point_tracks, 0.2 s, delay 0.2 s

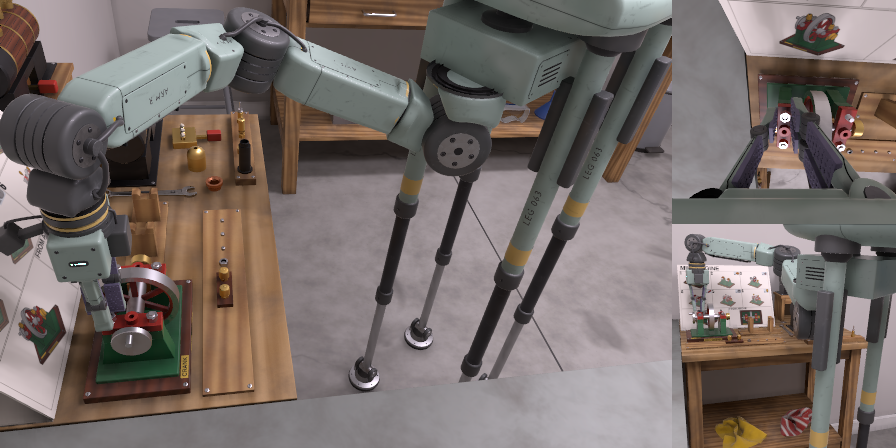R -283 104 676, -9 76 65, -22 -65 73, 17. Base. Camera 666, 9 -75 -65
0: (82.3, 235.7, 0.598)
1: (101.2, 320.4, 0.663)
2: (103.7, 297.4, 0.689)
base: (0.000, 0.000, 0.000)

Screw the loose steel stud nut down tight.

0: (82.3, 236.8, 0.597)
1: (116.1, 319.1, 0.666)
2: (89.9, 300.2, 0.684)
